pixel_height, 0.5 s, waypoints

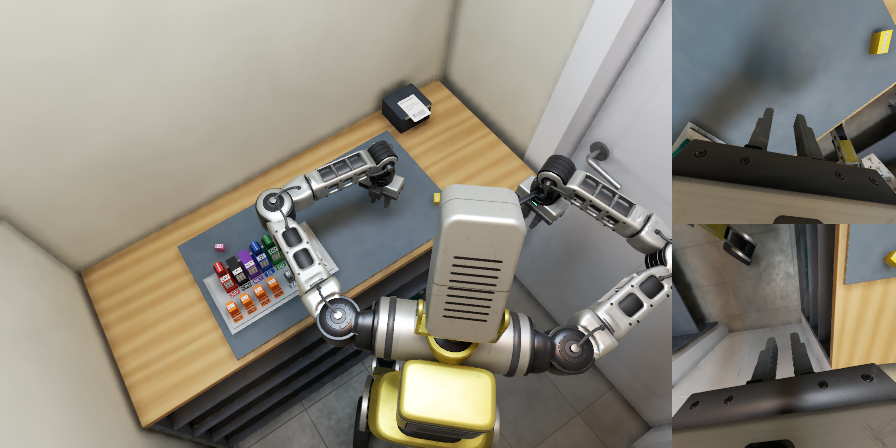R 416 1116 603, 1 100 0, -60 0 80, 20. L 48 1187 716, 0 100 0, 89 0 -46, 30. Base. Camera 1301, -6 88 48, 100 6 0

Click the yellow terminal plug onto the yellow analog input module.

R529219185500500500500 L437190067500458500500 B500500500
